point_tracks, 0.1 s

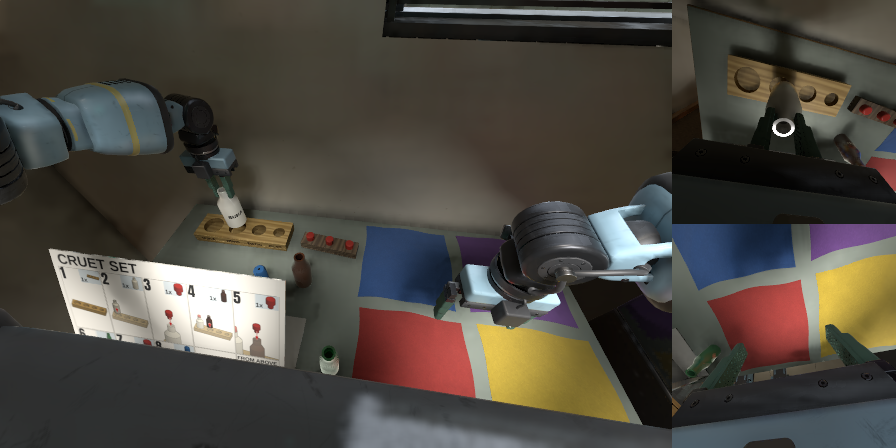R 241 160 427, 0 67 74, 99 10 -9, 110. L -299 -85 656, 1 67 74, 99 10 -10, 27. Base. Head 8 48. Camera 1408, 0 -67 -74
0: (510.2, 281.4, 0.338)
1: (435.1, 310.1, 0.433)
2: (513.1, 320.4, 0.421)
10: (205.0, 151.4, 0.567)
11: (231.4, 192.0, 0.654)
12: (214.9, 190.6, 0.659)
base: (0.000, 0.000, 0.000)
head: (0.139, 0.836)

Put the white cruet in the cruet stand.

0: (510.2, 281.4, 0.338)
1: (435.1, 310.2, 0.433)
2: (513.1, 320.5, 0.421)
10: (203.7, 150.8, 0.567)
11: (229.3, 191.4, 0.654)
12: (214.8, 190.1, 0.658)
